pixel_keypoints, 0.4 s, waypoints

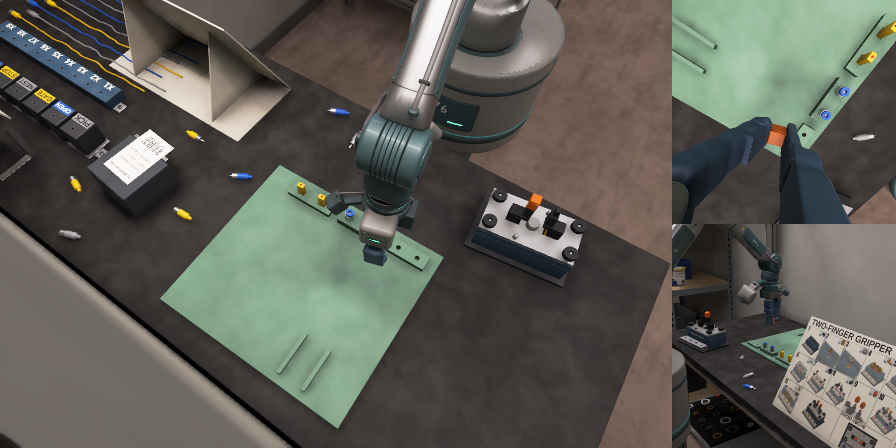R 72 33 775, 1 49 87, 30 -84 46, 17. Base. Camera 810, -1 -49 -87

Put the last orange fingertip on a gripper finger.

R650427463628501472633479467 B500500500
